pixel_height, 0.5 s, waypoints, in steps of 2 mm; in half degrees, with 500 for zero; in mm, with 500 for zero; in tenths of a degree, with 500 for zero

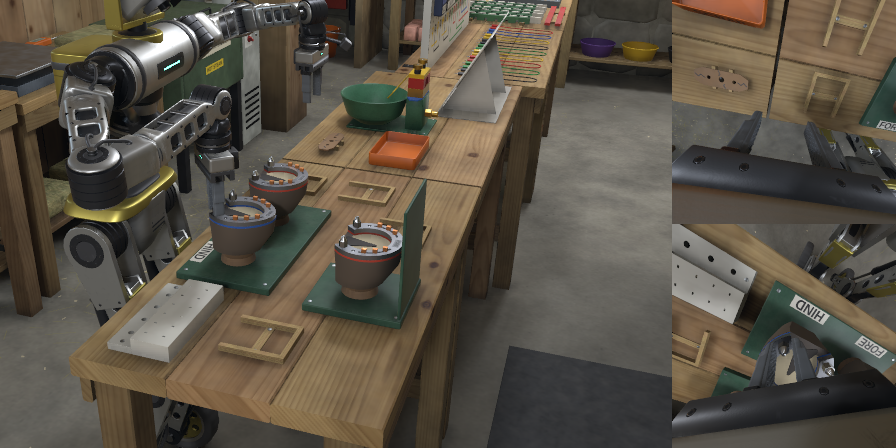R -219 648 1374, 0 100 0, -41 0 91, 23. L -49 590 1931, 0 100 0, -34 0 -94, 60. Base. Camera 1653, 1 44 90, 100 -2 0

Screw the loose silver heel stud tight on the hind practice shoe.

R216205503500449500477 B500500500
